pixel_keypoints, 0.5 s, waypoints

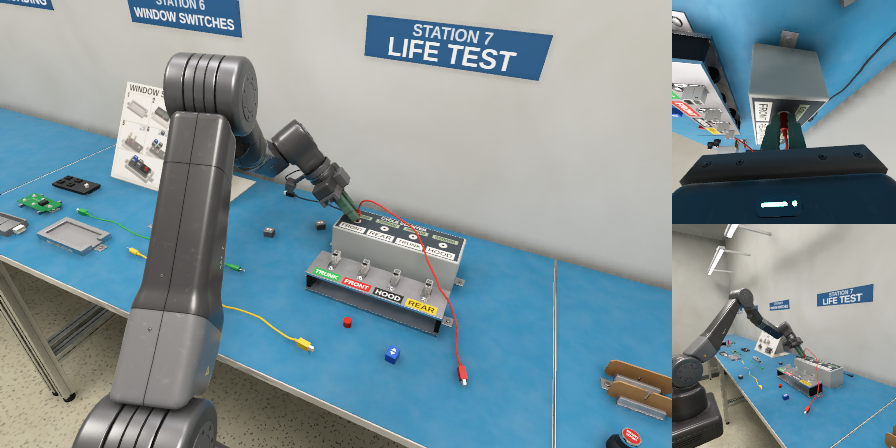R 44 -24 972, 60 71 37, 17 -56 81, 10. Base. Camera 1498, 4 -82 -57

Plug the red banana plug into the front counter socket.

R487428500516492493518475506 B500500500
